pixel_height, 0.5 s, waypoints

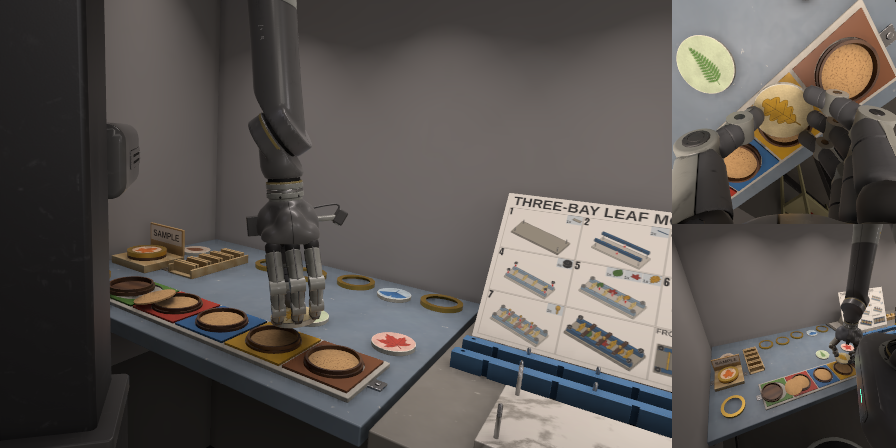R -52 281 751, 13 99 -2, 24 -5 -97, 51, tips 0 -36 176, 30 30 178, 0 38 178, -30 31 178. Base. Camera 358, 1 19 98, 100 -7 0

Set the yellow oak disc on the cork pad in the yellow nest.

R274311063503525513485t500516496i500493498m500489498r500492498 B500500500
